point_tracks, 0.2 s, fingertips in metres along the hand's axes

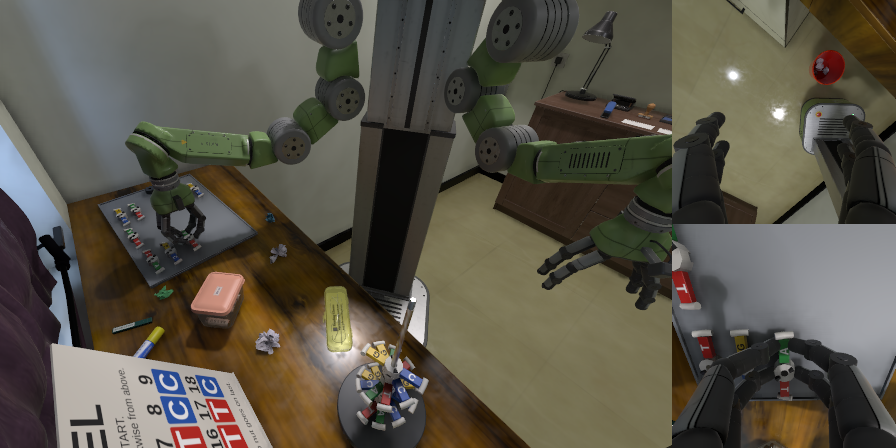R -400 27 817, 1 80 60, 71 -43 56, 6, tips 19 -10 145, 18 11 145, -18 17 145, -18 -17 145. L 465 112 558, -3 78 63, -96 -19 19, 126, tips 18 74 147, 18 -74 147, -18 -74 147, -18 74 147. Base. Camera 579, 3 -78 -63
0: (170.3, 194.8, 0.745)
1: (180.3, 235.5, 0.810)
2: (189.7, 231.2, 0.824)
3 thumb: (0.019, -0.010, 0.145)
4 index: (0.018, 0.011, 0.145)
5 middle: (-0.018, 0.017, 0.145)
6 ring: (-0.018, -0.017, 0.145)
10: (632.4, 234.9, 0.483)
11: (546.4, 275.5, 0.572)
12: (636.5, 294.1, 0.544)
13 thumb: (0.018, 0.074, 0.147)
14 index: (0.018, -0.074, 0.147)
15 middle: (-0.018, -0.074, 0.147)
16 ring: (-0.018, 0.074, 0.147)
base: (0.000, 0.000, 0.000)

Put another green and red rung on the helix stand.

0: (168.0, 188.8, 0.722)
1: (179.7, 230.8, 0.788)
2: (187.2, 227.3, 0.800)
3 thumb: (0.019, 0.005, 0.138)
4 index: (0.018, -0.013, 0.133)
5 middle: (-0.018, -0.007, 0.135)
6 ring: (-0.018, 0.006, 0.135)
10: (632.7, 234.9, 0.483)
11: (546.6, 275.5, 0.572)
12: (636.6, 294.2, 0.544)
